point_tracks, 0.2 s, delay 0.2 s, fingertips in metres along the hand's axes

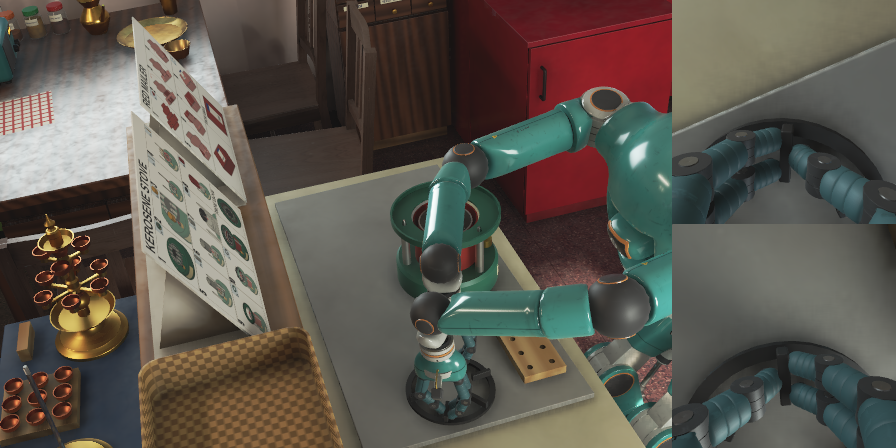R 226 256 1641, 17 79 58, 96 -1 -27, 2, tips 0 -9 145, 12 10 147, -12 10 146. L 202 333 1542, 18 79 58, -96 2 27, 2, tips 0 11 145, 12 -8 146, -12 -8 146. Base. Camera 1245, -11 -79 -60
0: (445.5, 309.8, 1.571)
1: (445.9, 355.2, 1.644)
2: (457.4, 355.5, 1.638)
3 thumb: (0.000, -0.009, 0.145)
4 index: (0.012, 0.010, 0.147)
5 middle: (-0.012, 0.010, 0.146)
10: (438.5, 360.3, 1.472)
11: (439.9, 406.0, 1.545)
12: (452.1, 406.5, 1.539)
13 thumb: (0.000, 0.011, 0.145)
14 index: (0.012, -0.008, 0.146)
15 middle: (-0.012, -0.008, 0.146)
base: (0.000, 0.000, 0.000)

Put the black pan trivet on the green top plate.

0: (443.5, 290.5, 1.543)
1: (444.6, 337.6, 1.615)
2: (455.2, 337.6, 1.610)
3 thumb: (0.000, 0.011, 0.134)
4 index: (0.012, -0.008, 0.139)
5 middle: (-0.012, -0.004, 0.139)
10: (438.8, 340.8, 1.443)
11: (440.9, 388.4, 1.516)
12: (452.1, 388.4, 1.511)
13 thumb: (0.000, -0.008, 0.135)
14 index: (0.012, 0.007, 0.139)
15 middle: (-0.012, 0.007, 0.139)
